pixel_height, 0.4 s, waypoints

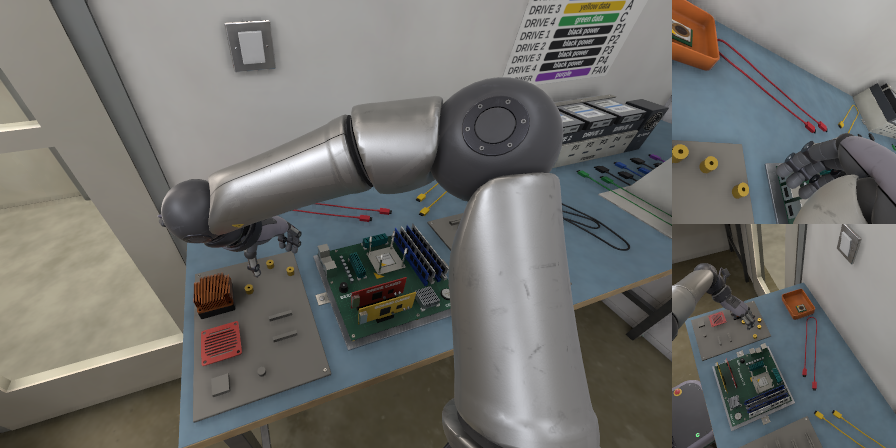R -112 389 347, 1 100 0, 53 0 85, 58, tips 13 4 105, 18 75 105, 3 75 105, -11 75 102. Base. Head -30 42. Camera 476, 0 67 74, 100 0 0

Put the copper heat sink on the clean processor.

R212268084500410501501i500500500m500500500r500500500 B500500500 E499500
